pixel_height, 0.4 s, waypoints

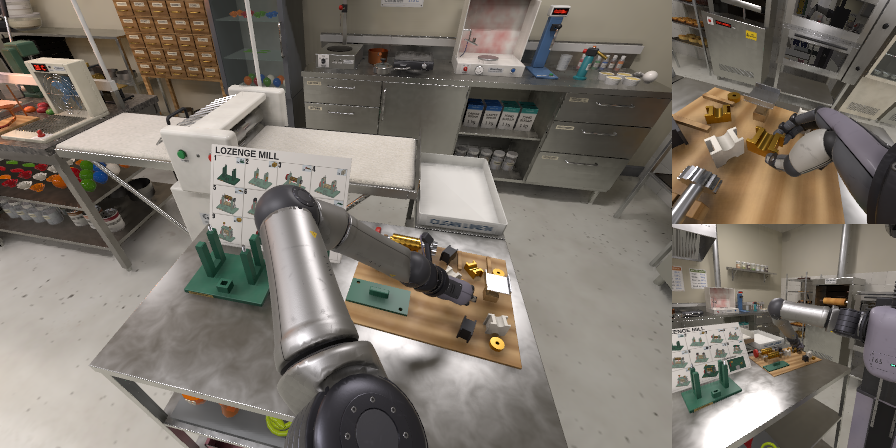R 287 594 455, 26 82 51, 89 1 -46, 21, tips 11 22 104, 20 55 105, 5 57 104, -8 36 47. Base. Head -78 40. Camera 662, 0 64 76, 100 0 0

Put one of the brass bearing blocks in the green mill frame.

R437279101502496498485t504519494i498490497m500492497r500500500 B500500500
